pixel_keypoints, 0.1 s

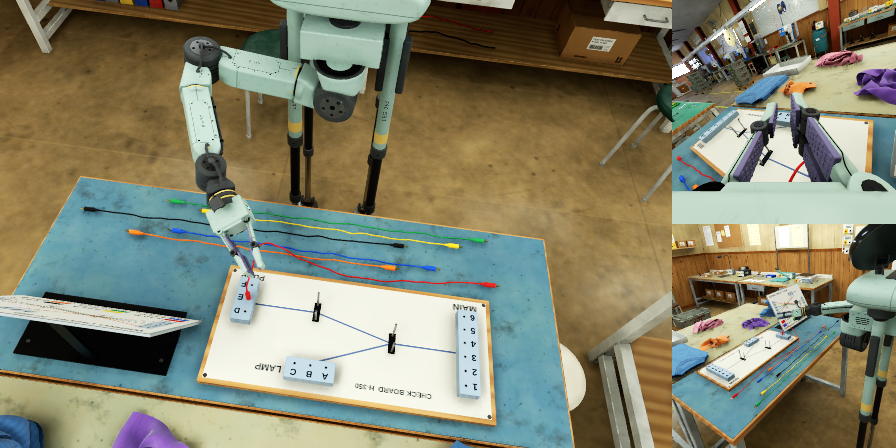R -173 83 992, 45 81 -38, -87 49 2, 17. Base. Camera 1860, 5 -57 -82

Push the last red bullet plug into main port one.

R427500496452567488436579496 B500500500
